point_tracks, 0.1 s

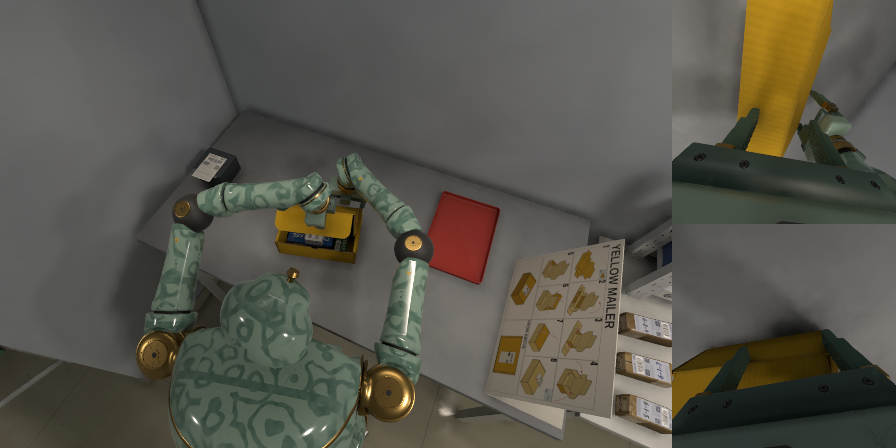R 29 -66 1146, -6 41 91, 98 19 -2, 100. L -37 -31 975, 9 19 98, 14 -97 18, 67. Base. Camera 1029, -4 -51 -86
0: (347.3, 184.7, 1.037)
1: (326.0, 199.8, 1.147)
2: (361.6, 206.6, 1.145)
10: (315.6, 201.3, 0.858)
11: (323.9, 197.3, 0.983)
12: (319.5, 227.1, 0.968)
base: (0.000, 0.000, 0.000)

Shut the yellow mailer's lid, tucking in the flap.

0: (347.0, 184.7, 1.037)
1: (325.8, 200.0, 1.147)
2: (361.4, 206.9, 1.145)
10: (315.9, 200.9, 0.862)
11: (324.2, 197.0, 0.987)
12: (319.8, 226.7, 0.971)
base: (0.000, 0.000, -0.001)
